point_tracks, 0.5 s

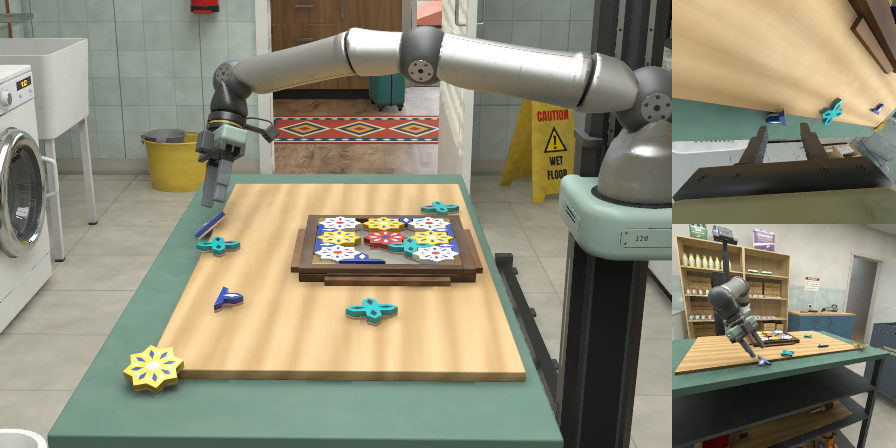R -217 -47 1655, -13 96 -23, 49 -14 -86, 46. Camera 529, -1 -95 -31
0: (223.7, 133.3, 1.684)
1: (206.0, 199.7, 1.684)
2: (219.7, 193.6, 1.627)

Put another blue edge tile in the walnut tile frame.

0: (224.0, 134.3, 1.686)
1: (206.2, 200.6, 1.686)
2: (219.6, 194.5, 1.629)
